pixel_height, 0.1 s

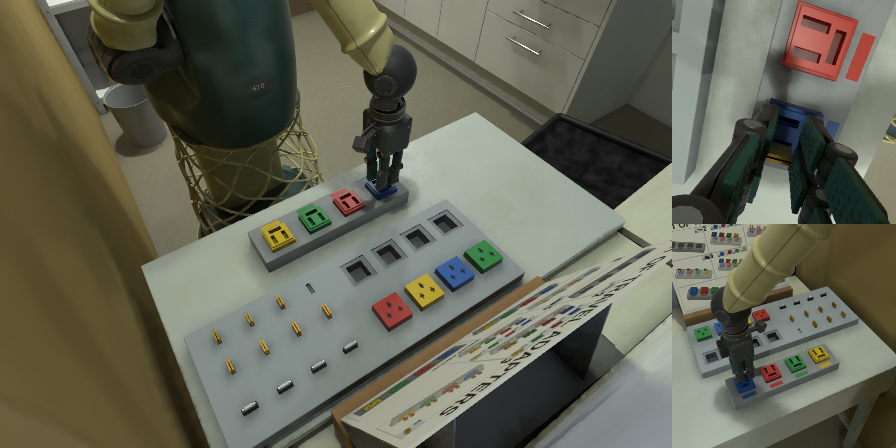R 71 618 633, -1 100 0, -52 0 86, 21. Camera 705, -3 77 63, 100 4 0

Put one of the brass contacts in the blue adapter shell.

R382174084500500500479
